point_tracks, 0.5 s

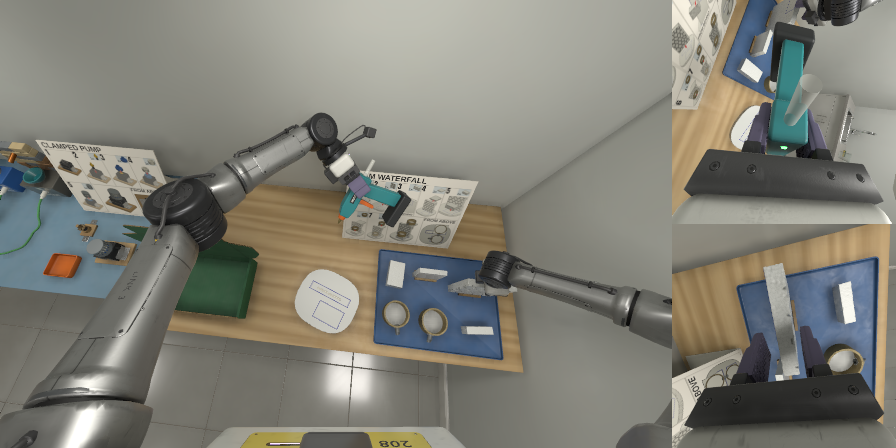R 473 177 773, 42 38 83, -12 93 -36, 39. L 64 -93 661, 62 68 39, 7 44 -89, 32. Base. Head 0 69. Camera 982, 0 -36 -93
0: (495.7, 273.1, 0.674)
1: (490.5, 271.9, 0.784)
2: (492.5, 291.6, 0.762)
10: (330.9, 150.2, 0.614)
11: (361.6, 190.4, 0.637)
12: (358.3, 184.0, 0.684)
base: (0.000, 0.000, 0.000)
head: (-0.001, 1.201)

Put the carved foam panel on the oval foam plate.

0: (492.9, 277.0, 0.716)
1: (488.7, 275.1, 0.825)
2: (490.6, 293.9, 0.804)
10: (330.6, 150.0, 0.614)
11: (360.5, 188.1, 0.651)
12: (359.3, 185.6, 0.669)
